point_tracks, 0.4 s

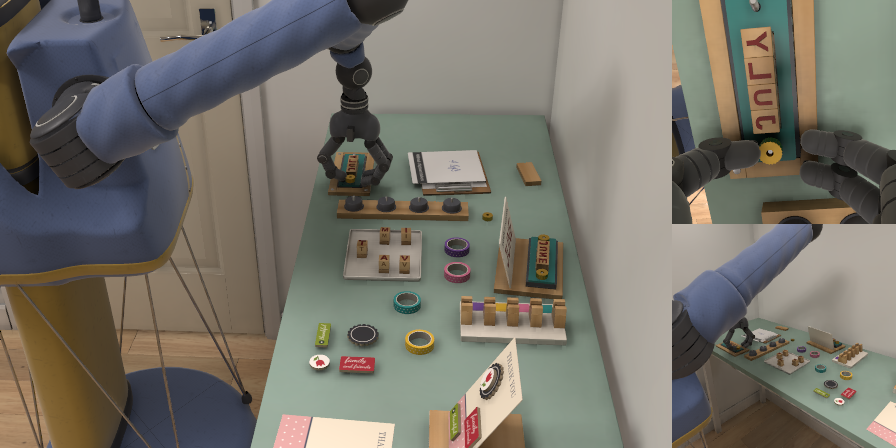R 45 -98 1962, 3 85 53, 97 10 -21, 34, tips 0 -32 160, 15 24 159, -15 25 160. Base. Camera 985, -4 -85 -53
0: (353.9, 131.6, 1.898)
1: (343.0, 178.4, 1.967)
2: (366.5, 180.6, 1.956)
3: (0.000, -0.032, 0.160)
4: (0.015, 0.024, 0.159)
5: (-0.015, 0.025, 0.160)
base: (0.000, 0.000, 0.000)

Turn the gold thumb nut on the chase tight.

0: (340.3, 134.6, 1.889)
1: (331.2, 181.6, 1.958)
2: (352.4, 183.6, 1.948)
3: (0.000, -0.027, 0.158)
4: (0.015, 0.026, 0.160)
